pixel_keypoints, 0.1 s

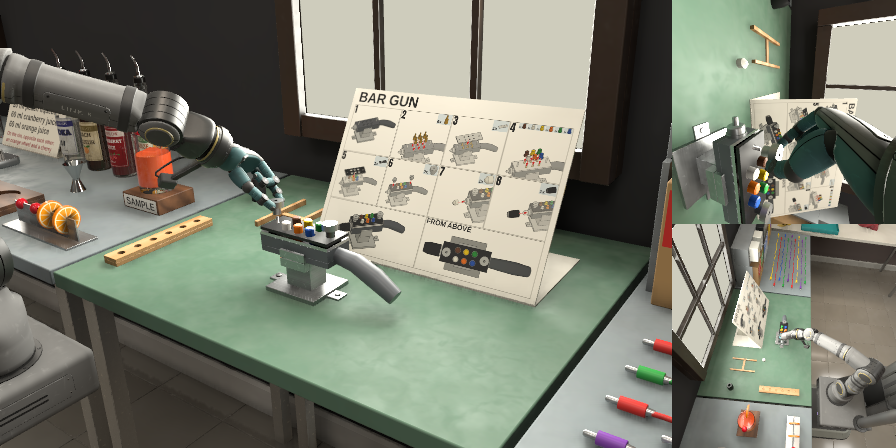R -98 -37 1087, 64 77 6, 35 -36 86, 11, tips 13 23 104, 13 55 105, 6 37 53. Base. Camera 1284, -5 -93 -37

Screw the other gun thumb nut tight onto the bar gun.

R390378500436469506441463497t501508498i501492498m500500500 B500500500
